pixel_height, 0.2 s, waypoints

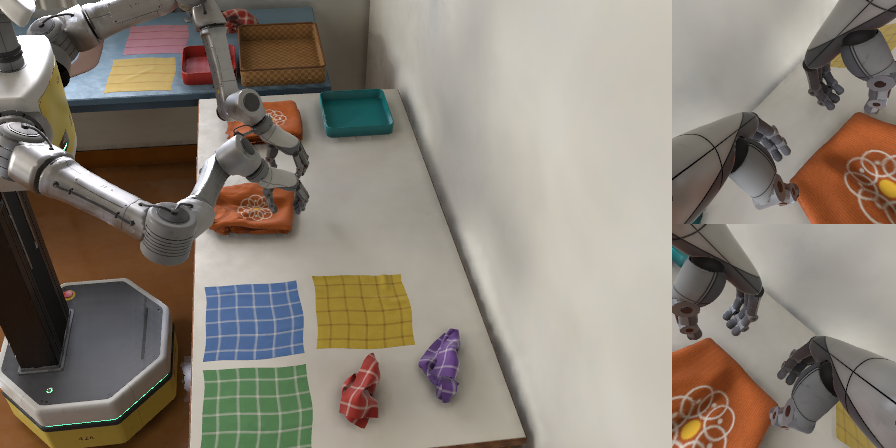R -112 1208 1383, 3 100 1, 97 -4 22, 41, tips 14 22 134, 25 79 135, 7 80 135, -11 80 131. L -116 1209 1523, 3 100 0, -98 3 19, 41, tips 14 -22 134, 25 -79 135, 6 -79 135, -11 -80 132. Base. Camera 1288, 1 68 74, 100 -2 0

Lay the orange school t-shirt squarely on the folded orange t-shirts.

R285207073500500500499t500500500i500500500r500500500 L286175071500500500501t500500500i500500500m500500500r500500500 B500500500
